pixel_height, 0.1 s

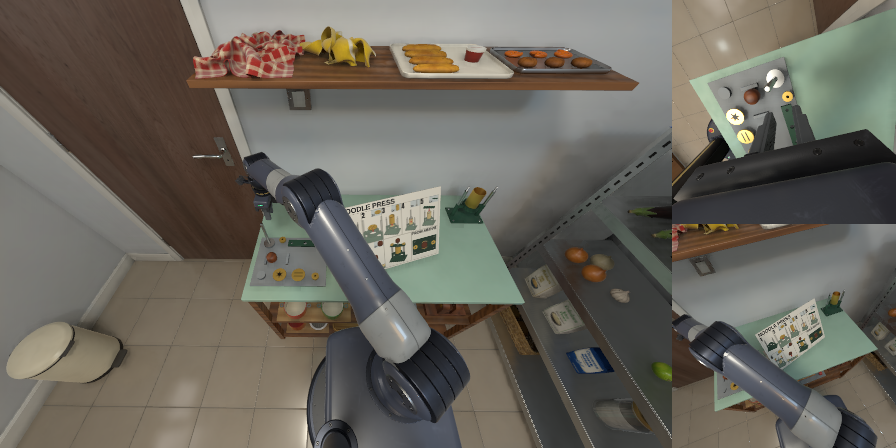R -255 650 563, -7 100 0, 1 0 100, 26. Base. Head 0 52. Camera 848, 0 79 62, 100 0 0

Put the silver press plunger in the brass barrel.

R262216191500500502500 B500500500
